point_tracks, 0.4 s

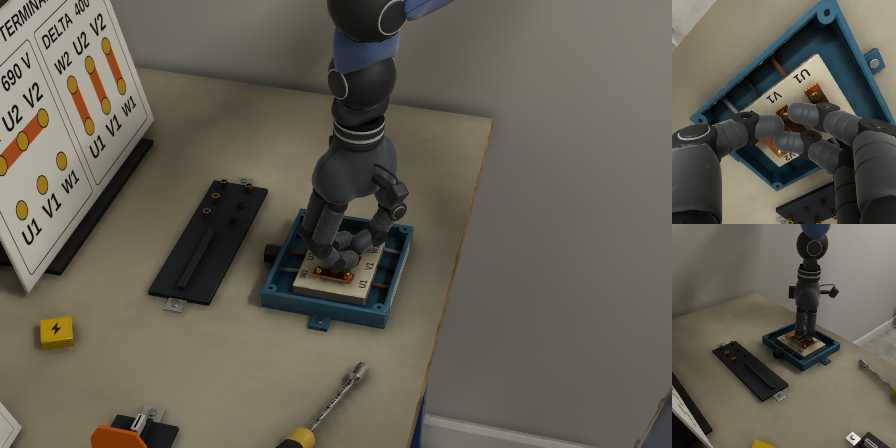R 19 36 1419, -4 77 63, -82 33 -46, 0, tips 0 -12 160, 15 13 162, -15 1 156. Base. Camera 1718, 2 -80 -60
0: (354.9, 175.9, 1.343)
1: (356.7, 248.9, 1.424)
2: (343.8, 254.4, 1.415)
3: (0.000, -0.012, 0.160)
4: (0.015, 0.013, 0.162)
5: (-0.015, 0.001, 0.156)
base: (0.000, 0.000, 0.000)

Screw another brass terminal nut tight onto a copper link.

0: (354.8, 178.0, 1.342)
1: (361.0, 253.4, 1.419)
2: (345.0, 253.2, 1.419)
3: (0.000, 0.004, 0.148)
4: (0.015, -0.003, 0.152)
5: (-0.015, -0.003, 0.154)
